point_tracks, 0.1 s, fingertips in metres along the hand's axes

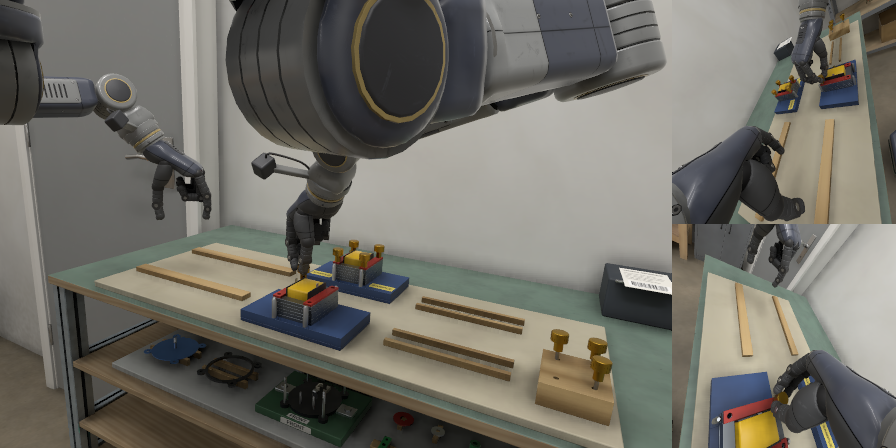R -58 66 728, -5 98 21, -37 -22 90, 9, tips 16 32 124, 23 54 125, 5 58 125, -10 43 56, -22 42 51. L -292 -22 839, -4 97 23, -98 1 -21, 46, tips 15 -5 125, 15 -88 126, 7 -43 74, -10 -40 66, -22 -39 60. Base. Camera 329, 4 -97 -23
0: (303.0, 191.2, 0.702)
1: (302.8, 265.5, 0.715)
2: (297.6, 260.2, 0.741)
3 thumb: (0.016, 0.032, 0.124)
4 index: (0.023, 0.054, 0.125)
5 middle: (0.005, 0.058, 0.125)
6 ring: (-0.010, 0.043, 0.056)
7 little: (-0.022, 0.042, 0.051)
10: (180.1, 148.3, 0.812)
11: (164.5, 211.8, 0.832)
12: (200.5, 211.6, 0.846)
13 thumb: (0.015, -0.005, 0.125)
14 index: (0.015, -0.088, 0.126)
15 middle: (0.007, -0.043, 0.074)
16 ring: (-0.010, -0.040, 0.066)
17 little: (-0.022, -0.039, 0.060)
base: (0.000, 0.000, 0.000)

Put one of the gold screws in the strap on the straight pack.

0: (303.3, 191.4, 0.704)
1: (300.9, 264.7, 0.720)
2: (301.1, 261.0, 0.739)
3 thumb: (0.013, 0.052, 0.116)
4 index: (0.022, 0.049, 0.123)
5 middle: (0.005, 0.046, 0.119)
10: (180.3, 148.2, 0.812)
11: (164.7, 211.7, 0.832)
12: (200.6, 211.6, 0.846)
17 little: (-0.021, -0.039, 0.060)
